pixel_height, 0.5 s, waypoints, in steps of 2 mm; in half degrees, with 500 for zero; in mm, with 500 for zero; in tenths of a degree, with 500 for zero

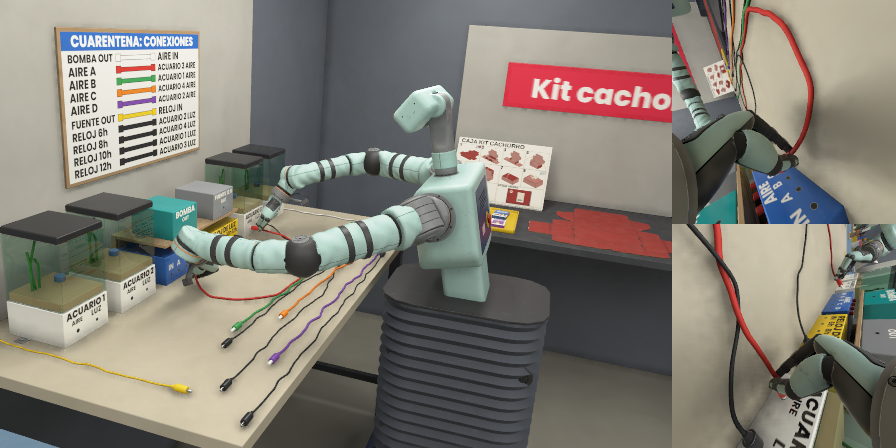R -206 649 1949, -40 84 36, -40 19 -90, 0, tips 13 32 104, 13 47 105, 5 37 53. L -329 651 1523, -56 65 52, -77 -17 -61, 0, tips 12 -31 104, 13 -47 106, 6 -38 54. Base. Camera 1501, 2 30 95, 100 -7 0

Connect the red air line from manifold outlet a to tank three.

R259227426500500500500t501514495i502487494m500500500 L195275425t501493498i501507498m500500500 B500500500
